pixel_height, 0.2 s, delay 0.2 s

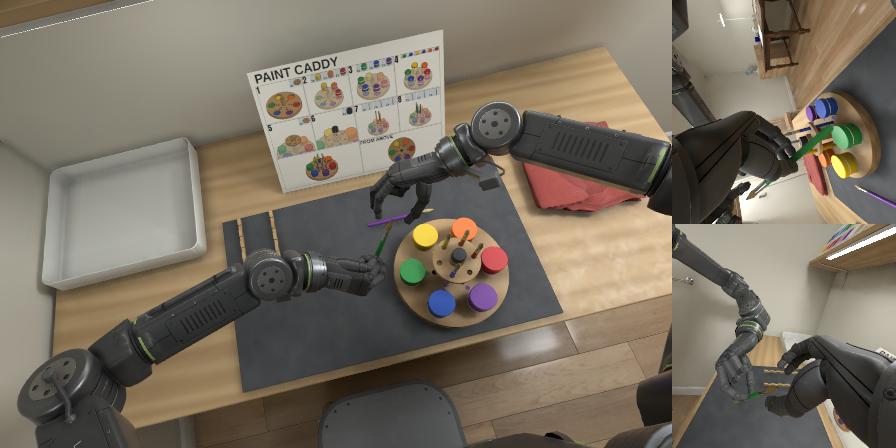R 40 611 278, -32 81 -49, -95 -25 20, 38, tips 12 14 104, 20 65 105, 5 65 106, -8 34 56, -18 33 50. L 3 693 221, 52 58 63, -79 6 61, 4, tips 12 -28 105, 20 -45 105, 6 -45 106, -8 -35 49, -18 -34 45. Base. Camera 894, -8 91 40, 100 9 0

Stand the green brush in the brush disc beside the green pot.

R393215278499502502499t500500500r500500499l500500500 L373262201500500500496t501491497i499503499m499505498r500501501l500500500 B500500500
